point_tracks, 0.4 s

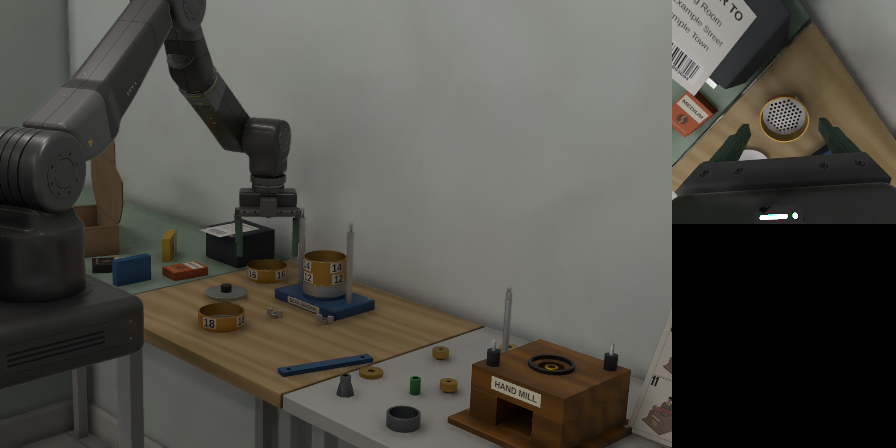R -135 51 2163, -2 97 25, 100 0 9, 98. Base. Camera 658, 3 -97 -25
0: (267.1, 189.6, 2.133)
1: (236.5, 248.9, 2.158)
2: (296.4, 248.9, 2.168)
base: (0.000, 0.000, 0.000)

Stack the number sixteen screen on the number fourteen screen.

0: (267.2, 192.5, 2.134)
1: (236.6, 251.6, 2.159)
2: (296.5, 251.6, 2.169)
